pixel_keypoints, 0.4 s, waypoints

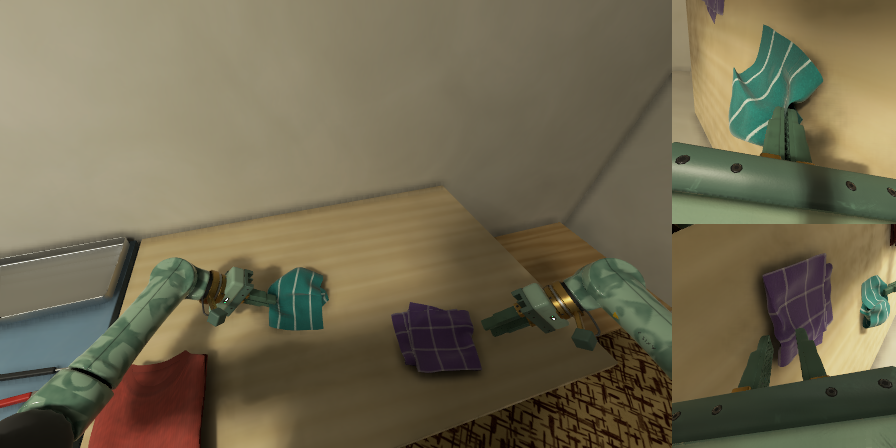R 328 215 604, -69 54 48, -72 -52 -46, 28. L -157 182 684, 74 35 57, -62 68 40, 2. Base. Head 0 42. Camera 1403, 0 -74 -67

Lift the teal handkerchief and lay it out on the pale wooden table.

R712595436663644460646634461 L384596501430618502437608498 B500500500
